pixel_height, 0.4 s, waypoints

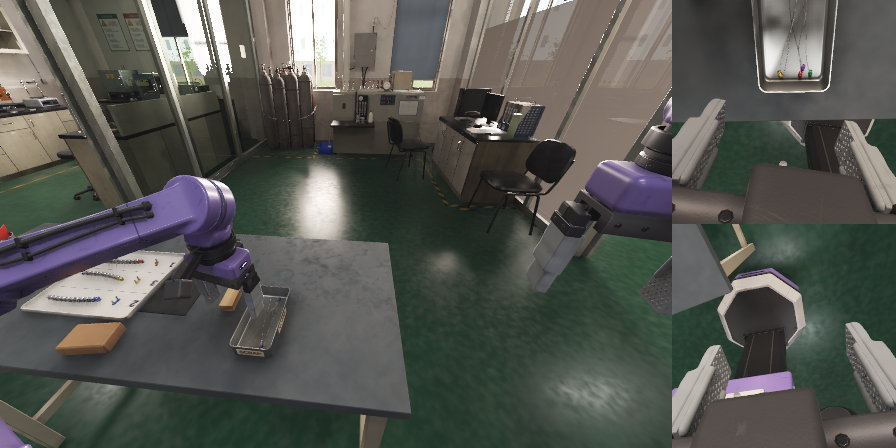R 273 189 175, 0 100 0, 96 0 -27, 94. L -194 371 301, 0 100 0, 95 0 -30, 90. Base. Camera 533, 0 54 84, 100 0 0

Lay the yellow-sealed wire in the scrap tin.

done
